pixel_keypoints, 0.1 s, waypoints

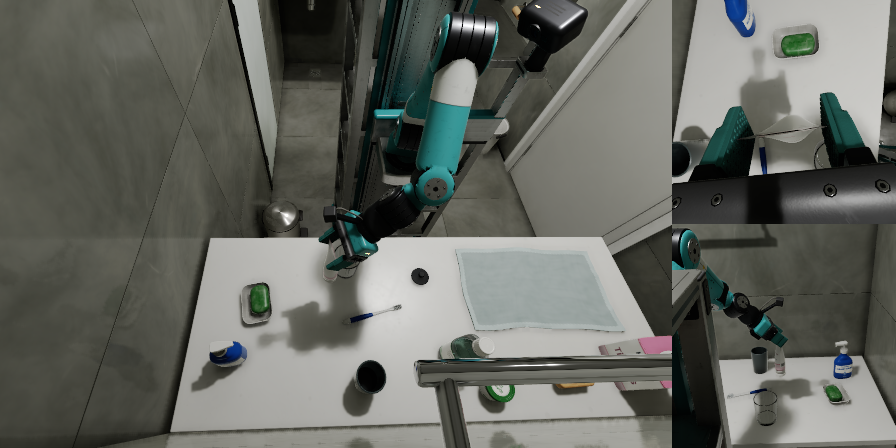R -10 65 686, -71 51 48, -28 -83 48, 58. Camera 915, 4 -51 -86

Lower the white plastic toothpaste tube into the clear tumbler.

R547480533508535541504495536
